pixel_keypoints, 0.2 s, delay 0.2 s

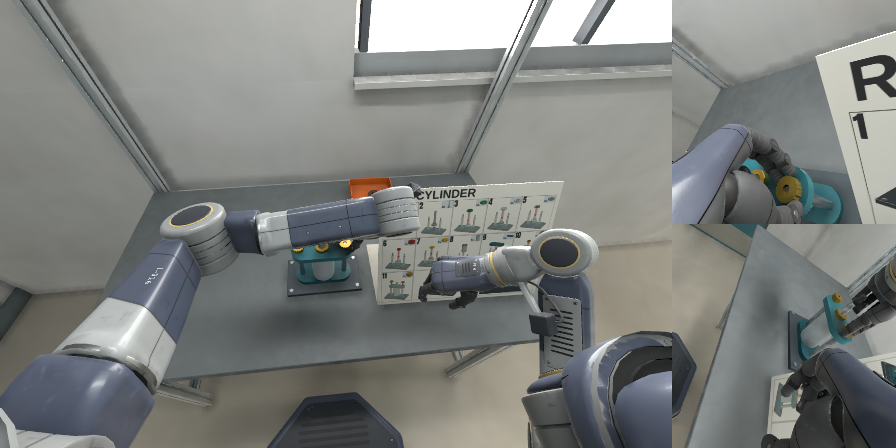R 215 162 538, 0 64 76, -97 -19 17, 27, tips 15 18 124, 15 76 125, 6 44 74, -10 40 66, -22 39 60. L 22 44 611, 0 64 77, 69 55 -46, 23, tips 15 -27 124, 24 -65 126, 6 -66 126, -10 -40 66, -22 -39 59. Base. Head -5 50. Camera 649, 0 -64 -77

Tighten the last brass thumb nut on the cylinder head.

R622571499611617500591611499t500500500i500500500m500500500l500499500 L510473500511531505505521493t502479493i498511496m499511495r500500497l501499498 B500500500
